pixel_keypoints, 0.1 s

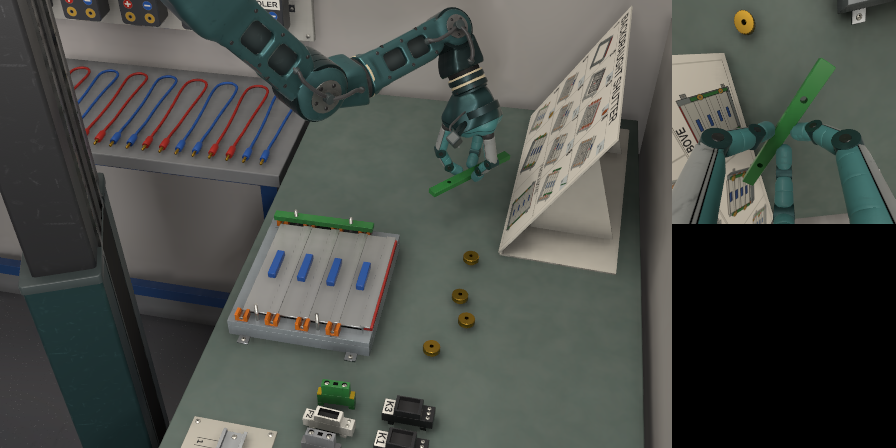R 228 -96 1506, 4 75 66, -57 -52 63, 19, tips 0 -20 152, 15 8 151, -15 8 151. Base. Camera 1022, -4 -75 -66

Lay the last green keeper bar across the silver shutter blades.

R631328499631421502623410496t500508497i498495499m502495498 B500500500
